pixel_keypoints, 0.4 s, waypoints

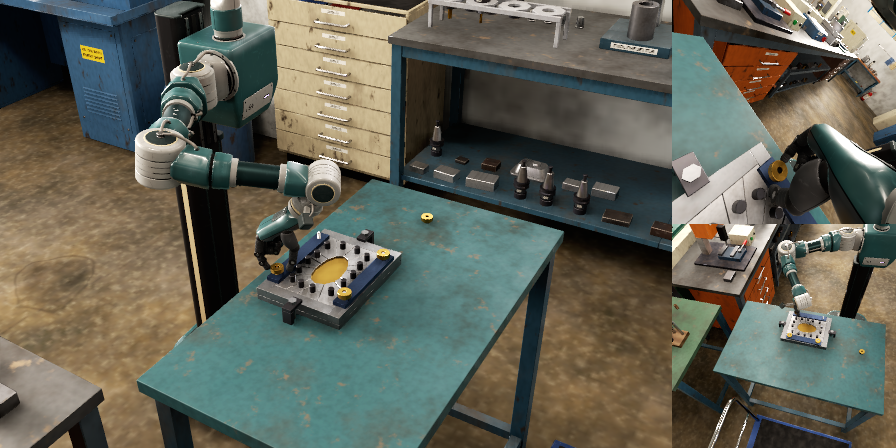R -122 86 1616, 4 84 54, -99 -4 15, 19, tips 15 23 124, 15 71 125, 6 44 72, -10 41 63, -22 40 57. Base. Camera 993, -3 -85 -53

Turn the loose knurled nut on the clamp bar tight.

R436489499447555507434566491t499500500i500499500m500500501r500500503l501500502 B501500500
